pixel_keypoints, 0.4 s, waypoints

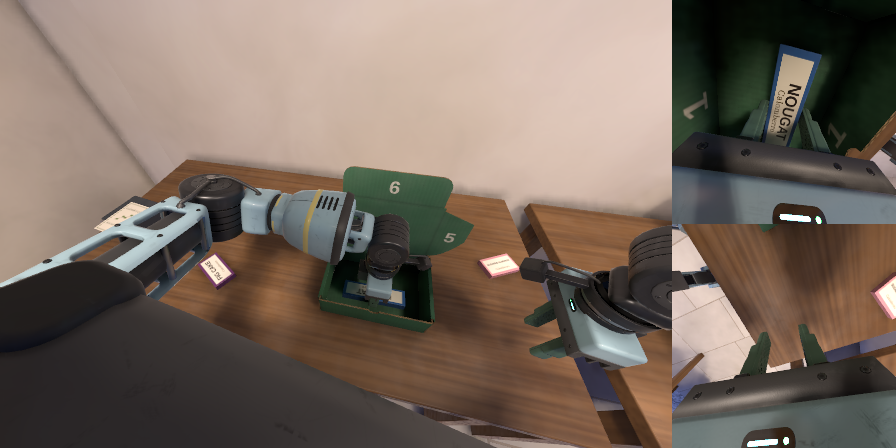R 333 184 369, -1 66 75, 35 -70 63, 40. L 93 169 549, 0 67 74, -21 72 -66, 42. Base. Head 20 48. Camera 543, 0 -67 -74

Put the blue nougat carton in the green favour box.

R765623499 L544562502535625490538580512
